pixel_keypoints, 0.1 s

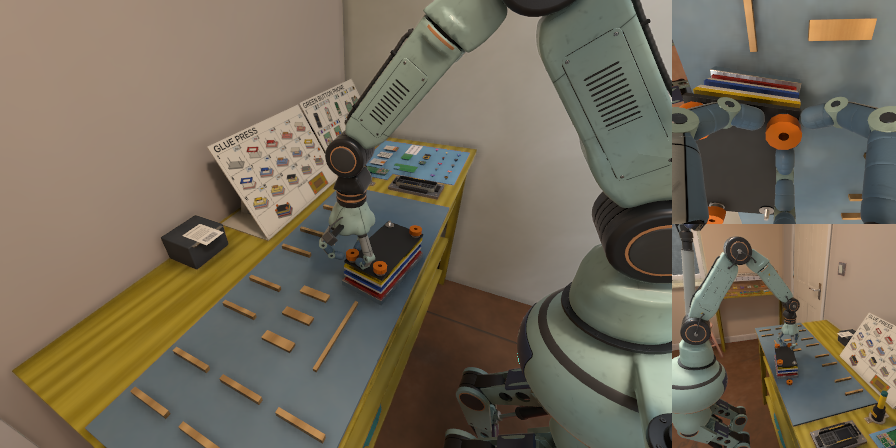R 37 76 730, 4 82 57, -51 -47 72, 36, tips 0 -27 132, 23 11 132, -21 14 131. Base. Camera 575, -5 -82 -58

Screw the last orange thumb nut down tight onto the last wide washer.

R515482500523561496508538504t500497501i503504501m495502500
